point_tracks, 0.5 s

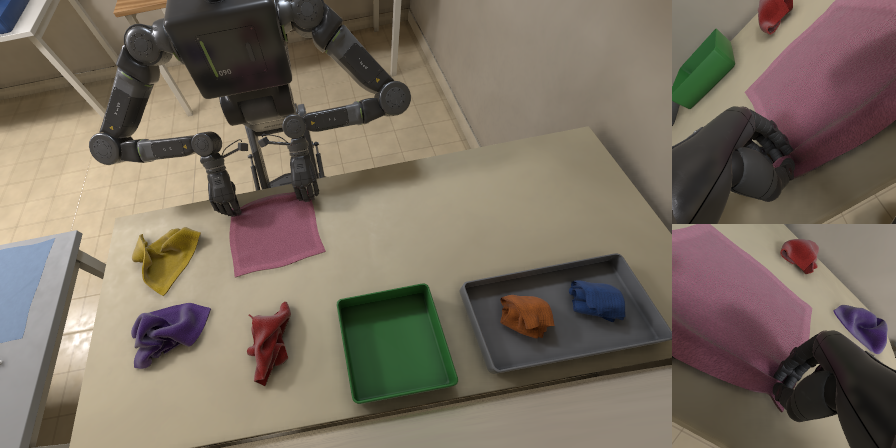R -327 -52 1099, 12 56 82, 21 79 -58, 0, tips 17 45 121, 21 61 126, 4 58 125, -13 52 121, -28 54 109. L -108 -101 1103, 11 52 84, -10 -84 53, 2, tips 17 -45 119, 21 -61 124, 4 -62 123, -12 -63 122, -28 -64 110. Base. Camera 910, -10 -49 -87
0: (221.4, 183.2, 1.001)
1: (235.8, 204.9, 1.105)
2: (236.0, 209.6, 1.093)
3: (0.017, 0.045, 0.121)
4: (0.021, 0.061, 0.126)
5: (0.004, 0.058, 0.125)
6: (-0.013, 0.052, 0.121)
7: (-0.028, 0.054, 0.109)
10: (294.9, 168.7, 1.002)
11: (302.2, 190.0, 1.109)
12: (302.6, 195.3, 1.097)
13: (0.017, -0.045, 0.119)
14: (0.021, -0.061, 0.124)
15: (0.004, -0.062, 0.123)
16: (-0.012, -0.063, 0.122)
17: (-0.028, -0.064, 0.110)
base: (0.000, 0.000, 0.000)

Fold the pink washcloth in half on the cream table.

0: (221.6, 183.4, 1.002)
1: (236.0, 205.0, 1.106)
2: (236.2, 209.6, 1.094)
3: (0.019, 0.067, 0.110)
4: (0.019, 0.041, 0.118)
5: (0.005, 0.049, 0.121)
6: (-0.013, 0.052, 0.122)
10: (295.2, 170.4, 1.002)
11: (302.5, 192.1, 1.109)
12: (302.8, 196.8, 1.098)
13: (0.018, -0.060, 0.112)
14: (0.020, -0.048, 0.120)
15: (0.004, -0.056, 0.122)
16: (-0.012, -0.059, 0.122)
17: (-0.028, -0.061, 0.109)
